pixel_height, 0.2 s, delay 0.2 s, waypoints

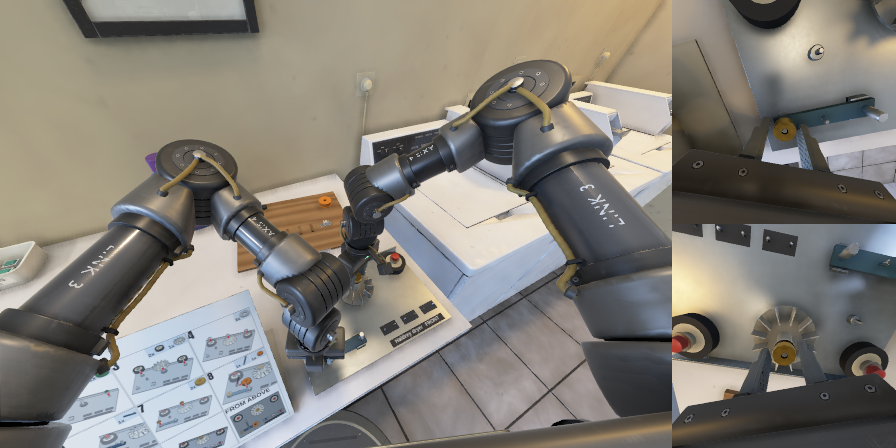R 56 530 345, 0 100 0, -66 0 -75, 37. L -38 570 156, 0 100 0, 100 0 -1, 38. Base. Camera 611, 0 69 72, 100 0 0

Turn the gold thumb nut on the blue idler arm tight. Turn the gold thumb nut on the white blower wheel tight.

R355275082500495500484 L318356042500492500483 B500500500
